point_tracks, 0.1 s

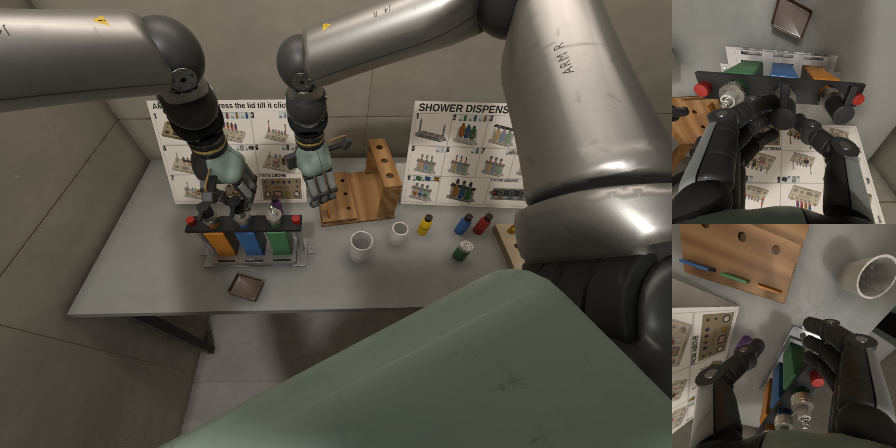R -53 -84 666, 0 58 82, 50 71 -50, 45, tips 0 -32 145, 23 30 146, 0 30 146, -23 30 147. L -220 -53 578, -4 53 85, -100 0 -4, 19, tips 0 18 145, 23 -15 146, 0 -19 147, -23 -12 145. Base. Head -26 55. Camera 667, 0 -57 -82
0: (310.2, 151.5, 0.568)
1: (308.2, 181.4, 0.683)
2: (320.0, 198.0, 0.650)
3: (0.000, -0.032, 0.145)
4: (0.023, 0.030, 0.146)
5: (0.000, 0.030, 0.146)
6: (-0.023, 0.030, 0.147)
10: (215.1, 158.1, 0.476)
11: (225.1, 198.4, 0.578)
12: (243.2, 198.6, 0.579)
13: (0.000, 0.018, 0.145)
14: (0.023, -0.015, 0.146)
15: (0.000, -0.019, 0.147)
16: (-0.023, -0.012, 0.145)
base: (0.000, 0.000, 0.000)
head: (-0.446, 0.959)

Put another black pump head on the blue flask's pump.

0: (311.2, 151.3, 0.569)
1: (309.0, 181.3, 0.683)
2: (320.8, 197.6, 0.652)
3: (0.000, -0.032, 0.144)
6: (-0.023, 0.031, 0.146)
10: (221.3, 160.1, 0.483)
11: (231.3, 199.5, 0.584)
12: (242.4, 199.8, 0.586)
13: (0.000, 0.011, 0.142)
14: (0.023, -0.011, 0.145)
15: (0.000, -0.010, 0.144)
16: (-0.023, -0.011, 0.145)
